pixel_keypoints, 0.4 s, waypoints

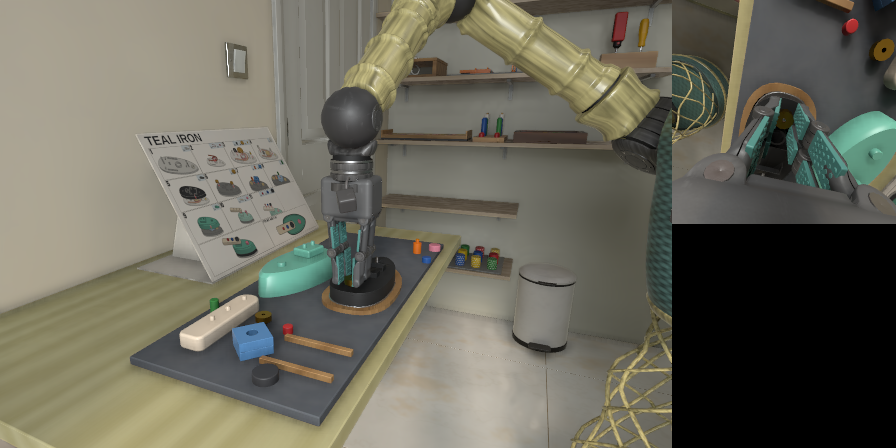R 25 72 663, 1 97 25, -91 -9 40, 20. Camera 306, 0 -97 -25

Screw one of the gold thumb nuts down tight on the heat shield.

R515452499517571486511559512
